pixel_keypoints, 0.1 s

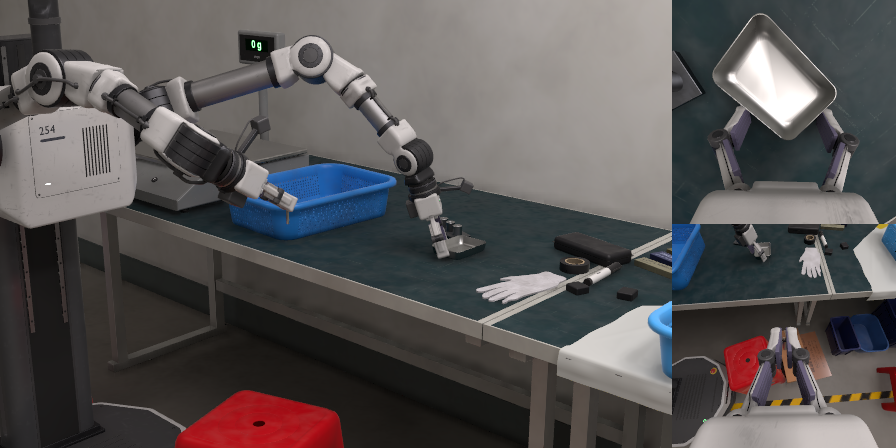R -87 -39 1674, 62 35 70, 68 20 -71, 4. L 239 54 2189, 32 91 25, -8 29 -95, 80. Camera 694, -1 -96 -29

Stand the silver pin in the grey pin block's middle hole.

R400425500445463499452467501 L600462499616545501616525498
